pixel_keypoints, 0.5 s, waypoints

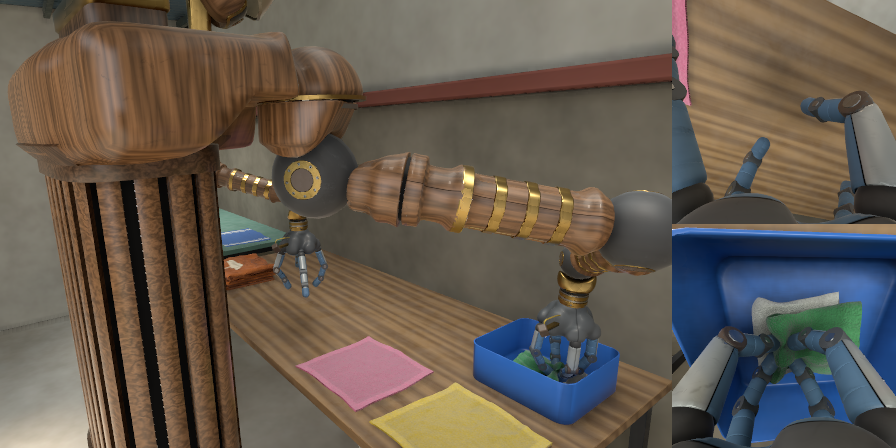R 534 351 1066, -2 96 29, 17 -28 94, 18, tips 0 -20 176, 20 -1 176, 0 18 175, -16 -3 174. L -111 191 1458, 4 98 22, -99 7 -15, 67, tips 0 44 179, 146 0 157, 0 -43 179, -146 0 157. Base. Camera 649, -4 -98 -22

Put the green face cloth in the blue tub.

R728648500723720504719712492t500507497i487501494m500488494r509503496 L463533500451588499479584500t500500500i500500500m500499500r499500500 B500500500
